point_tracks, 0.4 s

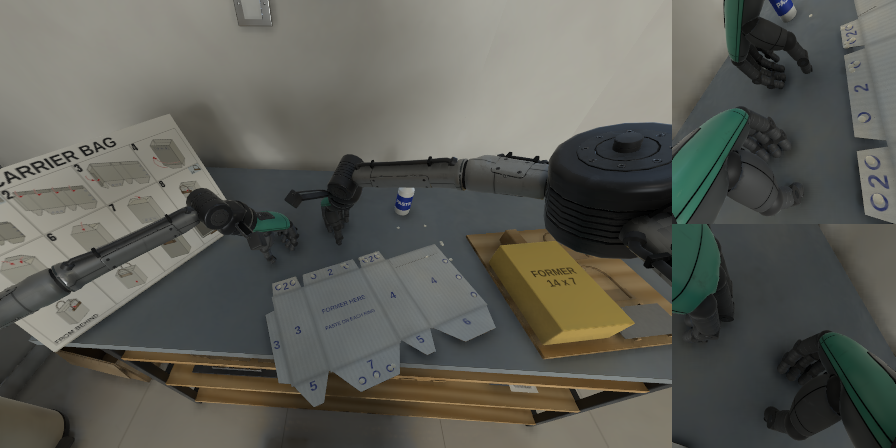R -2 25 650, 12 82 56, -30 -51 81, 41, tips 15 19 124, 21 75 125, 4 74 125, -13 75 122, -28 77 109. L -131 67 616, 2 72 69, -67 52 -53, 39, tips 15 -19 124, 21 -73 126, 4 -73 125, -13 -75 121, -28 -77 109. Base. Head 0 34. Camera 494, 0 -71 -70
0: (327.8, 191.1, 0.582)
1: (337.8, 239.5, 0.626)
2: (330.8, 226.6, 0.674)
3: (0.015, 0.019, 0.124)
4: (0.021, 0.075, 0.125)
5: (0.004, 0.074, 0.125)
6: (-0.013, 0.075, 0.122)
7: (-0.028, 0.077, 0.109)
10: (271.4, 213.3, 0.533)
11: (271.3, 257.8, 0.600)
12: (290.3, 243.6, 0.632)
13: (0.015, -0.019, 0.124)
14: (0.021, -0.073, 0.126)
15: (0.004, -0.073, 0.125)
16: (-0.013, -0.075, 0.121)
17: (-0.028, -0.077, 0.109)
base: (0.000, 0.000, 0.000)
head: (-0.002, 0.593)

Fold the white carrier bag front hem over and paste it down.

0: (327.3, 191.2, 0.576)
1: (337.7, 240.3, 0.617)
2: (330.7, 227.5, 0.667)
5: (0.004, 0.075, 0.126)
6: (-0.013, 0.075, 0.121)
10: (271.8, 216.1, 0.539)
11: (270.8, 260.6, 0.604)
12: (290.6, 245.9, 0.637)
13: (0.015, -0.019, 0.125)
14: (0.021, -0.075, 0.125)
15: (0.004, -0.076, 0.127)
